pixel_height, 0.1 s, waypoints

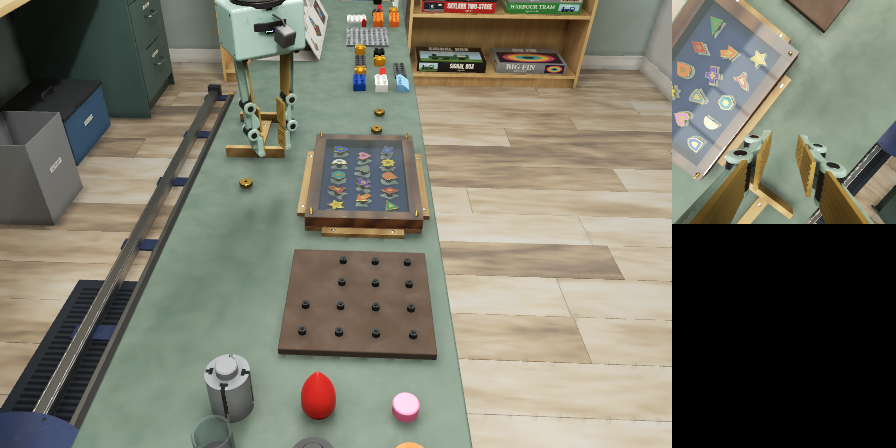R -116 480 905, 1 100 0, -88 1 -47, 37. Base. Camera 589, 0 60 80, 100 0 0

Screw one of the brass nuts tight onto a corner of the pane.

R243152075500458501500 B500500500
